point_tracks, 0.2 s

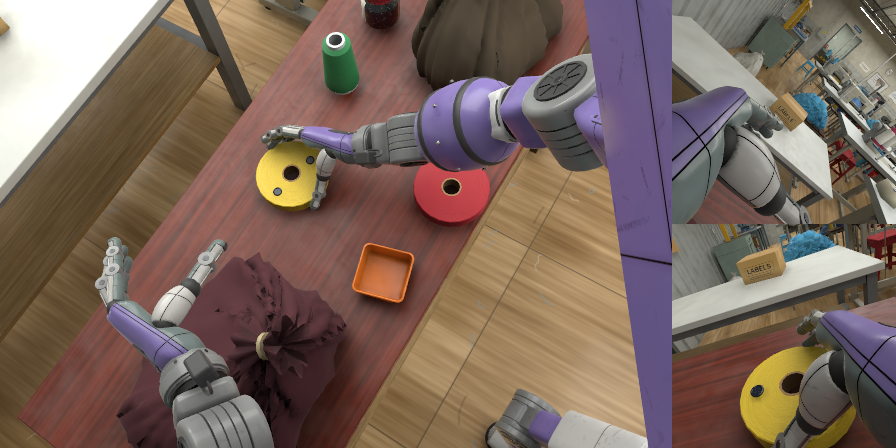R -72 -71 1021, -57 65 50, -59 -75 31, 96, tips 2 -6 122, 21 130 107, 3 123 118, -17 120 113. L -183 28 673, 10 -82 57, 98 -1 -19, 96, tips 15 12 123, 21 -106 124, 4 -106 125, -13 -107 122. Camera 941, -11 -35 -93
0: (332.9, 125.8, 0.961)
1: (311.5, 205.8, 1.003)
2: (271.2, 154.1, 1.039)
3: (0.002, -0.006, 0.122)
4: (0.021, 0.130, 0.107)
5: (0.003, 0.123, 0.118)
6: (-0.017, 0.120, 0.113)
10: (132.7, 353.6, 0.605)
11: (215.4, 249.1, 0.662)
12: (115.3, 249.7, 0.684)
13: (0.015, 0.012, 0.123)
14: (0.021, -0.106, 0.124)
15: (0.004, -0.106, 0.125)
16: (-0.013, -0.107, 0.122)

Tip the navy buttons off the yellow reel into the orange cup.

0: (333.7, 123.8, 0.954)
1: (312.2, 204.5, 0.996)
2: (271.6, 152.6, 1.032)
3: (-0.005, 0.022, 0.124)
4: (0.021, 0.130, 0.108)
5: (0.004, 0.106, 0.123)
6: (-0.016, 0.100, 0.119)
10: (132.4, 353.3, 0.605)
11: (215.1, 248.8, 0.662)
12: (115.1, 249.5, 0.684)
